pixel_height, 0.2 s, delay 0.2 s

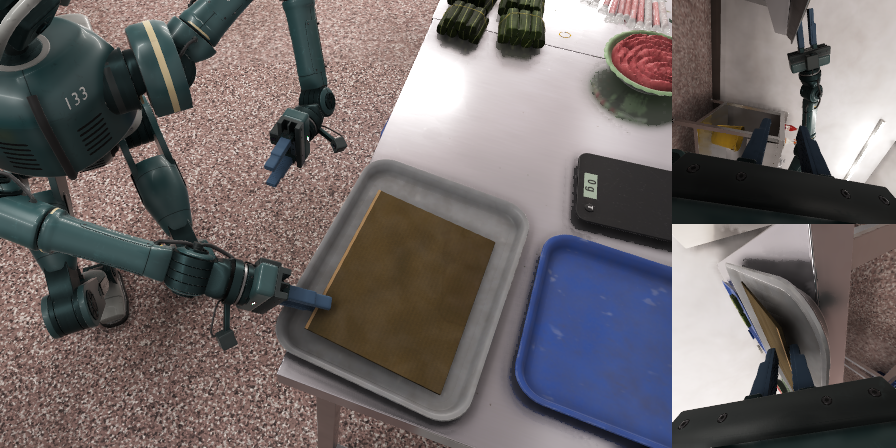R -10 798 392, 91 42 -4, -41 89 20, 17. L -103 808 668, -38 -2 -92, 0 -100 2, 35. Camera 833, 2 83 56, 100 -2 0

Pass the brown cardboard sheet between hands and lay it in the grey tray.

R302298051502500503500 L272172024
